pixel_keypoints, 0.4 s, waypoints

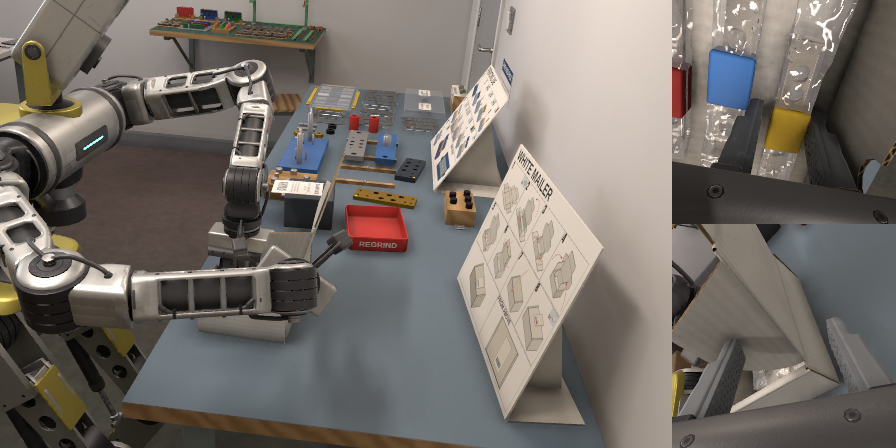R -59 79 1074, -2 -1 100, 82 57 2, 66. L -178 121 1272, -8 90 43, -98 -14 10, 33. Base. Camera 677, 7 -90 -43

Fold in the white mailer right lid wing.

R475578546468534537490557540 L407517504388598504419605504 B500500500
